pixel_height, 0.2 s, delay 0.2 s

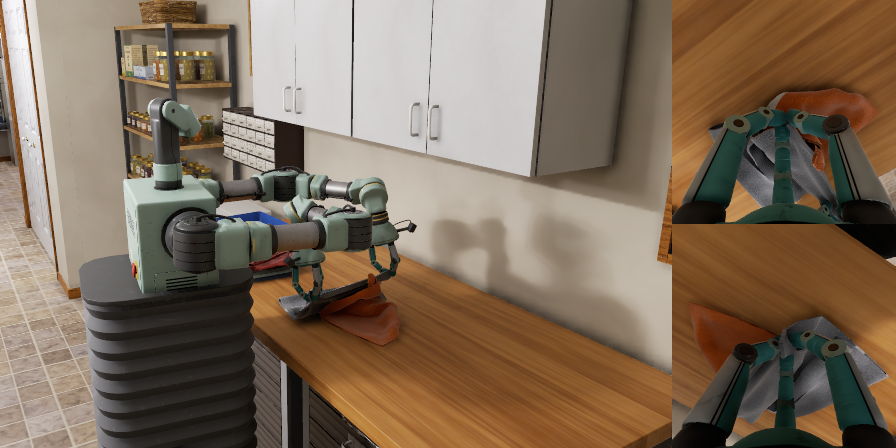R -58 675 1624, 15 97 -18, -50 23 84, 7, tips 0 -3 147, 11 8 146, -14 12 146. L 162 645 1738, 23 97 -10, 48 -20 -85, 0, tips 0 11 145, 7 -2 143, -3 -4 142. Base. Camera 765, 0 28 96, 100 -1 0

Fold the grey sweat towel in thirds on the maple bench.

R317301079503500502508t500522485i475485481m524483483 L395276111500500500507t500484490i481509487m515511487 B500500500
